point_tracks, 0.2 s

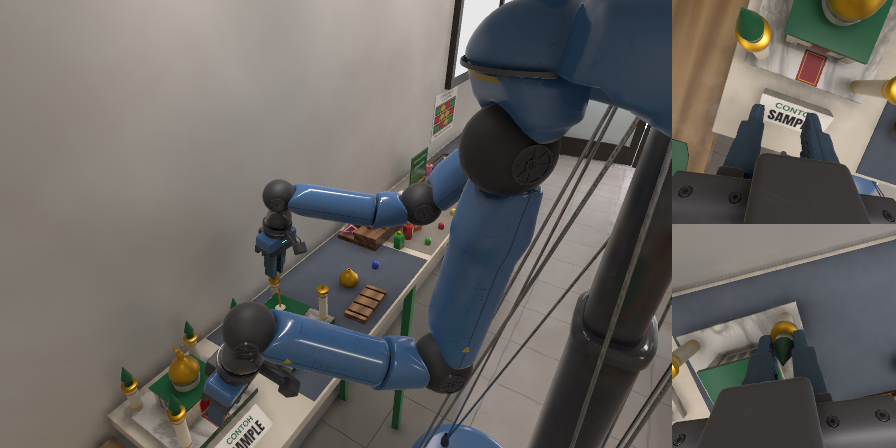R -158 116 1067, -14 80 58, 59 -41 70, 19. L -191 313 721, -31 74 59, 41 -46 79, 37. Base. Camera 754, -1 -86 -50
0: (275.8, 231.4, 0.997)
1: (267.8, 272.3, 1.053)
2: (278.4, 264.9, 1.080)
10: (236.0, 367.2, 0.650)
11: (234.0, 391.9, 0.743)
12: (213.6, 418.5, 0.698)
base: (0.000, 0.000, 0.000)

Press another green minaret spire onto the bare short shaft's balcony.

0: (275.9, 232.6, 0.998)
1: (270.4, 271.5, 1.061)
2: (275.9, 267.7, 1.075)
10: (236.0, 367.1, 0.650)
11: (234.0, 391.9, 0.743)
12: (213.6, 418.4, 0.698)
